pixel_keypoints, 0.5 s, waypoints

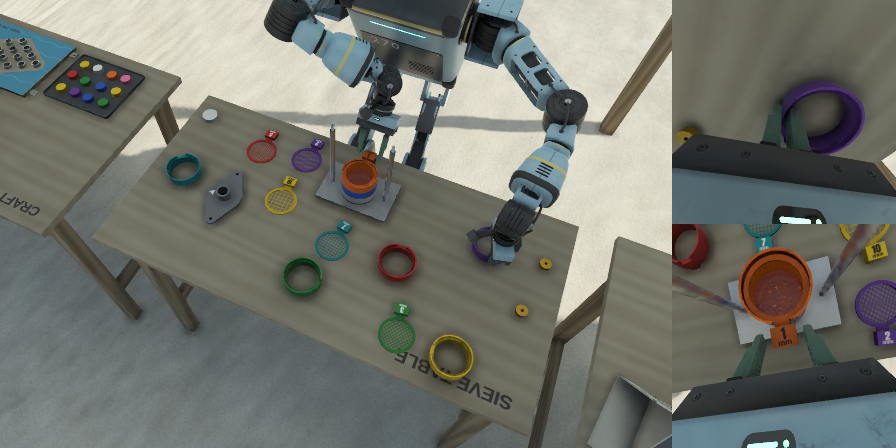R 99 -209 1455, -20 82 53, -91 -36 21, 53. L 424 95 1374, -1 53 85, 16 -84 52, 9. Base. Camera 1241, 1 -52 -85

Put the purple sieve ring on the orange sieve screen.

R526309493529373497506361497 L663497470650528471651538474
